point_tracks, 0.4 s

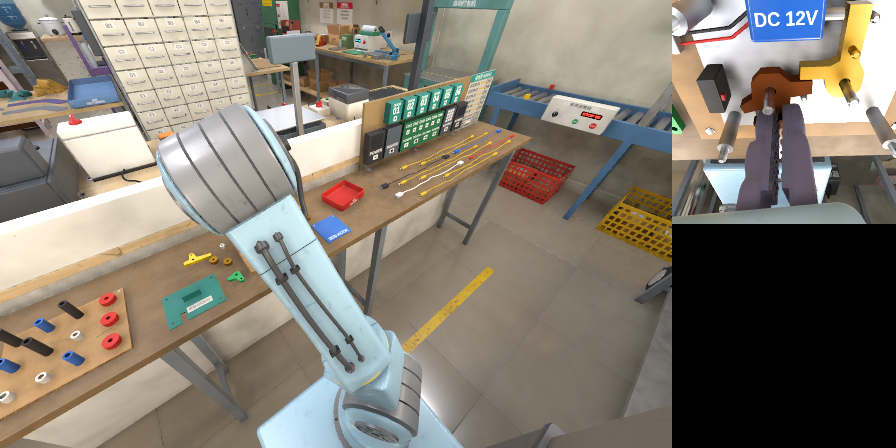R -183 50 681, 0 74 68, 67 -50 54, 4. Base. Camera 541, 0 -74 -67
0: (258.6, 207.0, 0.600)
1: (264.2, 243.8, 0.674)
2: (271.4, 239.0, 0.687)
base: (0.000, 0.000, 0.000)

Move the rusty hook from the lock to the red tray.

0: (257.0, 202.3, 0.589)
1: (263.6, 239.9, 0.664)
2: (269.8, 235.8, 0.675)
